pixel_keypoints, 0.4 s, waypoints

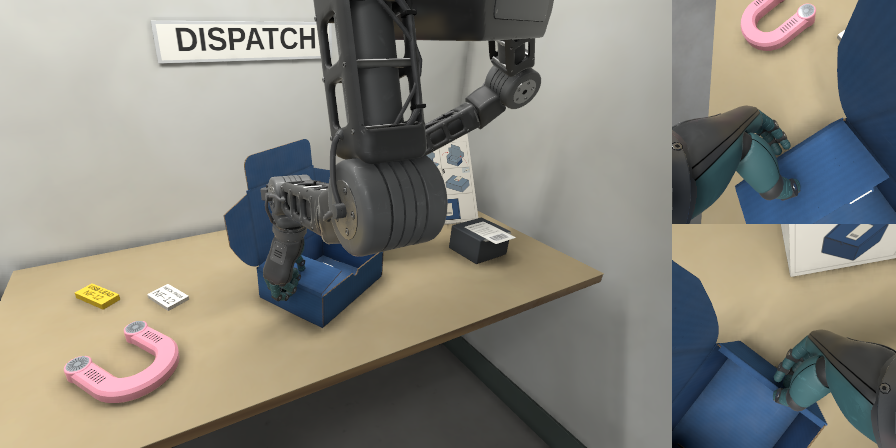R 55 39 1068, -49 82 -29, 27 46 85, 9, tips 15 34 124, 24 58 125, 6 59 125, -10 41 66. L -94 121 882, 28 49 82, 51 -80 31, 44, tips 15 -15 124, 24 -74 125, 6 -74 125, -10 -40 66. Base. Camera 577, 0 -90 -43

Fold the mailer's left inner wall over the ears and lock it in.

R541470500520523505522527498t500518494i499500500m500500500r500500500 L442534514466564509447601495t500499501i500499500m500499500r500500500 B500500500
